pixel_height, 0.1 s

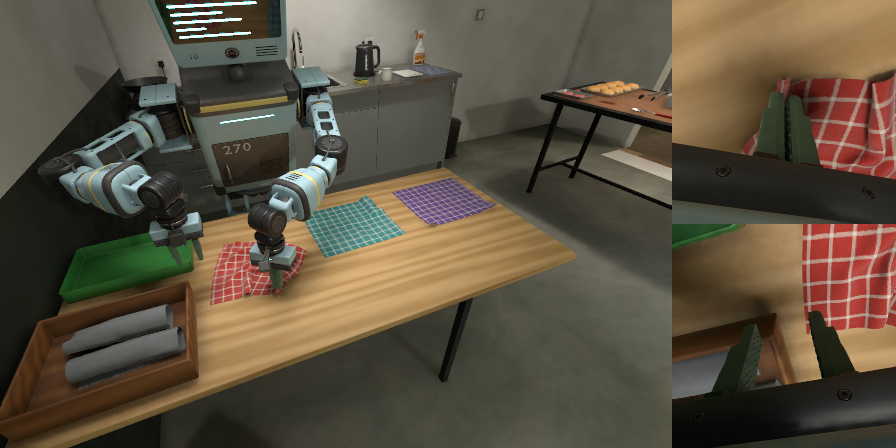R -410 558 636, -2 100 4, 94 0 34, 42. L -186 648 621, -2 100 -4, -97 -1 25, 2. Base. Camera 681, -2 59 81, 100 4 0

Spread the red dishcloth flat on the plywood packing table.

R193261110 L279279035501487500499
